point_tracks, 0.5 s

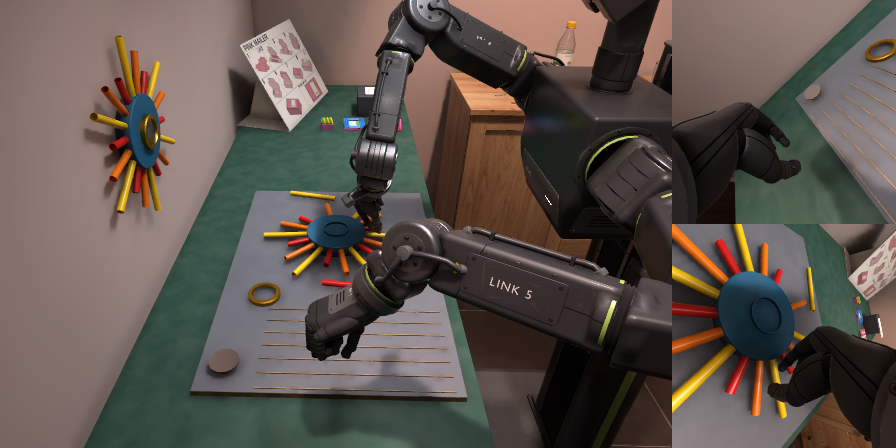R 78 4 1037, 35 81 47, -45 -30 84, 9, tips 12 24 104, 13 55 105, 6 37 61, -9 34 54, -18 34 48. L -4 167 651, 0 84 55, 100 1 -1, 11, tips 13 -23 105, 13 -56 105, 5 -36 63, -8 -33 56, -18 -33 50. Base. Camera 635, 0 -84 -55
0: (353.6, 176.2, 0.980)
1: (376.1, 227.3, 1.025)
2: (368.8, 223.0, 1.049)
3: (0.012, 0.024, 0.104)
4: (0.013, 0.055, 0.105)
5: (0.006, 0.037, 0.061)
6: (-0.009, 0.034, 0.054)
7: (-0.018, 0.034, 0.048)
10: (331.9, 279.1, 0.585)
11: (343.7, 349.9, 0.651)
12: (320.3, 349.5, 0.651)
13: (0.013, -0.023, 0.105)
14: (0.013, -0.056, 0.105)
15: (0.005, -0.036, 0.063)
16: (-0.008, -0.033, 0.056)
17: (-0.018, -0.033, 0.050)
base: (0.000, 0.000, 0.000)

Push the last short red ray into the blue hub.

0: (349.3, 190.7, 0.909)
1: (363.7, 236.4, 0.988)
2: (348.9, 237.3, 0.992)
3: (0.013, 0.023, 0.105)
5: (0.006, 0.037, 0.062)
6: (-0.009, 0.033, 0.055)
7: (-0.018, 0.034, 0.049)
10: (331.9, 278.9, 0.585)
11: (343.8, 349.7, 0.651)
12: (320.0, 349.3, 0.651)
13: (0.012, -0.023, 0.105)
16: (-0.008, -0.034, 0.055)
